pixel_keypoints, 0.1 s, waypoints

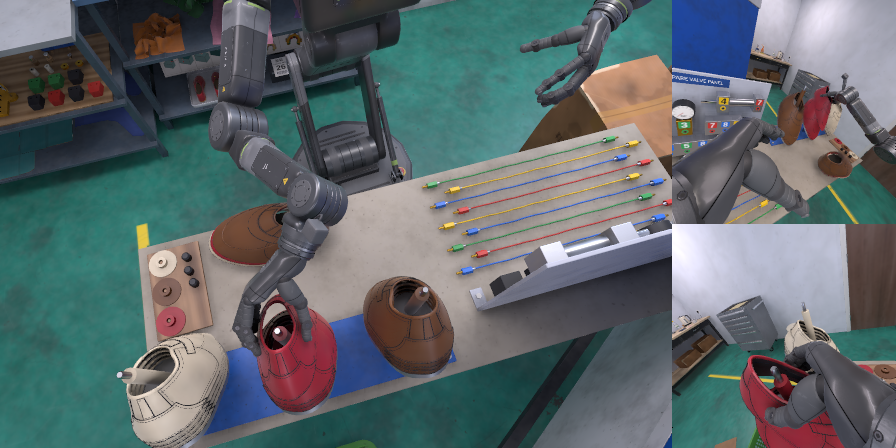R -86 178 628, 21 96 18, -97 23 -10, 63, tips 16 7 125, 21 84 126, 4 87 125, -12 89 122, -28 88 110. L 378 -293 776, -83 30 47, -7 -89 44, 96, tips 16 12 123, 21 -102 125, 3 -106 126, -13 -107 122, -27 -102 104. Base. Camera 993, -2 -38 -92

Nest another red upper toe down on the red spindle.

R427571553468666546426684551t500521498i500488499m500494499r500500500l500500500 L768221500688237500705303500t500499500i500497499m500500500r500502500l499498499
